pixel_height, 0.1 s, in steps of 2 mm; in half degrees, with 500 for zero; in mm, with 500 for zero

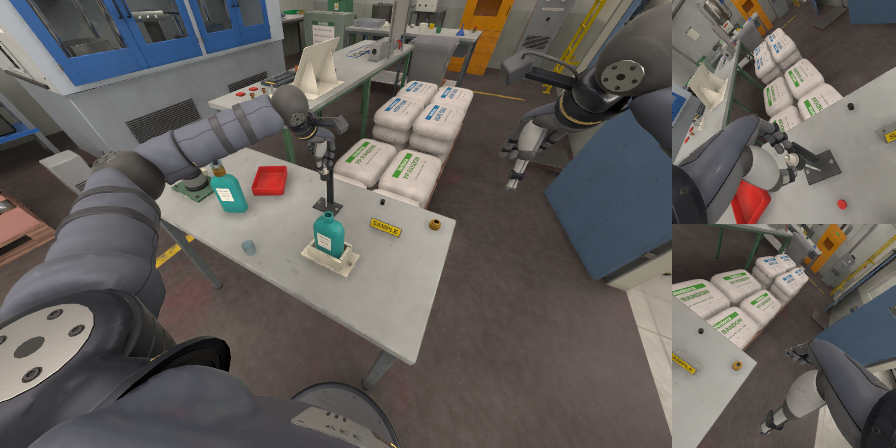R 328 242 363, 0 100 0, 40 0 92, 96, tips 15 -12 123, 21 106 124, 4 106 125, -13 107 122, -28 104 102. L -34 366 556, 0 100 0, -41 0 -91, 27, tips 15 -26 125, 24 -68 125, 6 -67 126, -10 -40 66, -21 -39 60. Camera 1397, 0 74 67, 100 0 0

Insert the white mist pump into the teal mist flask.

R509167578 L323166514500500500494t501493499i500502500m500503499r500500500l500500500
